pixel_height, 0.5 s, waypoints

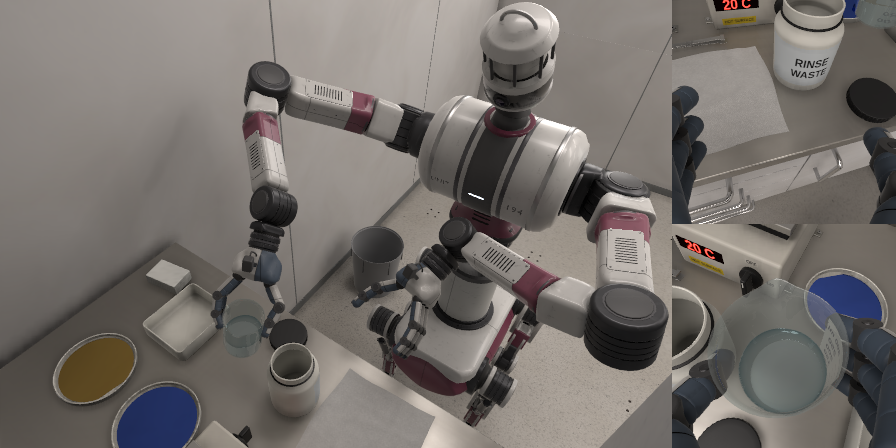R -176 740 519, -24 65 -73, -97 -17 16, 70, tips 0 -46 145, 23 38 146, 0 42 146, -23 41 147. L 91 771 540, -69 54 -49, -58 0 82, 122, tips 0 71 145, 23 -69 147, 0 -69 147, -23 -69 147. Camera 896, 0 68 73, 100 0 0

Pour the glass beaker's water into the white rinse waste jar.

R245331168518452521485t500524497i500487498m500487499r500486499 L380323125500500500499t500500500i500501500m500500500r500500500
